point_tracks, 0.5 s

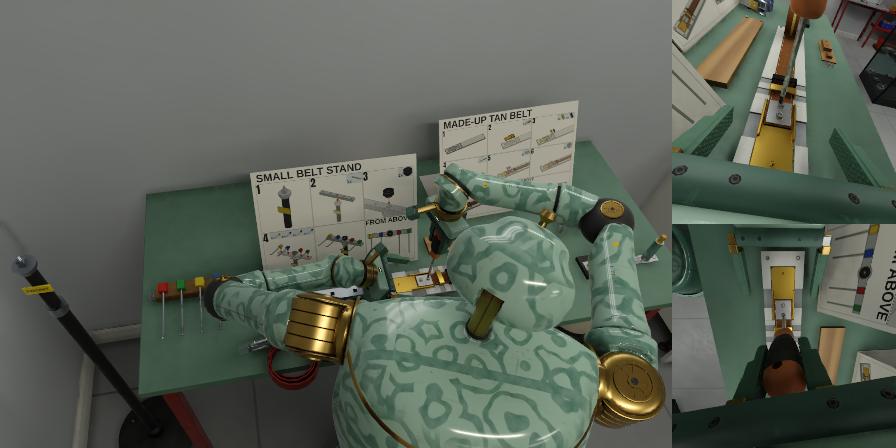R 245 46 1250, -3 61 79, -40 -73 55, 33. L 192 144 1351, 88 15 45, 18 78 -60, 110. Base. Camera 1188, 3 -62 -79
0: (446.9, 210.5, 1.155)
1: (442.8, 250.4, 1.235)
2: (431.6, 233.9, 1.264)
10: (369.8, 273.8, 1.297)
11: (416.0, 300.2, 1.312)
12: (402.8, 258.1, 1.390)
base: (0.000, 0.000, 0.000)

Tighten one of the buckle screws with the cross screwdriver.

0: (446.8, 211.1, 1.160)
1: (435.1, 245.2, 1.249)
2: (439.9, 240.2, 1.259)
10: (369.8, 273.7, 1.297)
11: (416.0, 300.1, 1.312)
12: (402.8, 257.9, 1.390)
